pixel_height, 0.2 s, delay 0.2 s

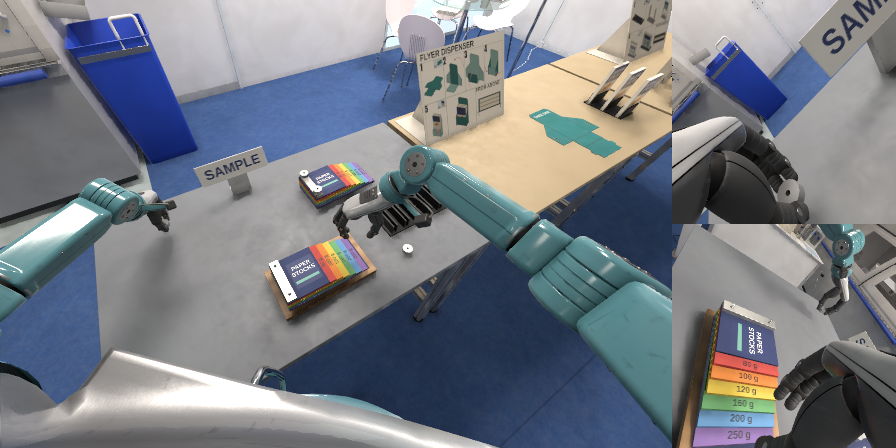R 51 519 372, 0 100 0, -100 0 9, 39, tips 15 20 124, 21 74 126, 4 74 125. L -454 576 447, -1 100 0, 44 1 -90, 20, tips 15 -29 124, 21 -63 125, 4 -64 125. Base. Camera 637, 0 79 61, 100 0 0

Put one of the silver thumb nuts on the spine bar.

R357232117500500500501t500500500m500501500 L197233073499515500484t502488497i499508498m500504499 B500500500
